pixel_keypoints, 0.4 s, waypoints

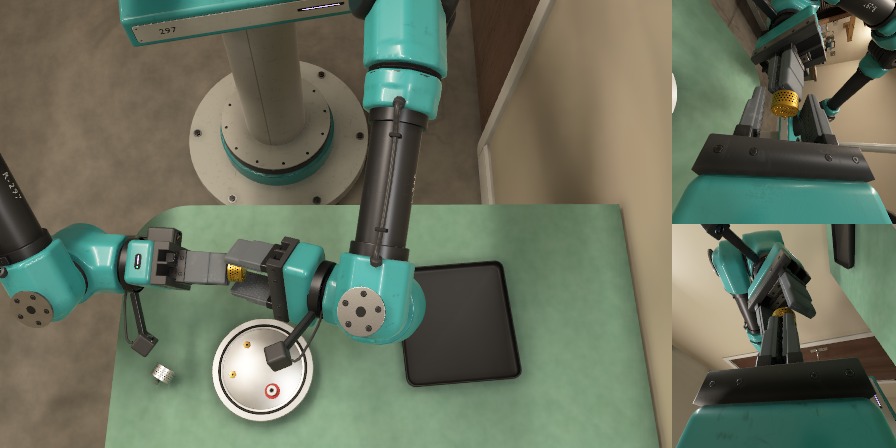R -146 57 806, 99 4 -10, 9 17 98, 4. L -116 56 805, -93 -20 31, -4 -77 -63, 44. Camera 1769, -1 -35 -94

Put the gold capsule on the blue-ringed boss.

R292559500381564503386567497 L495599500405555516408575485
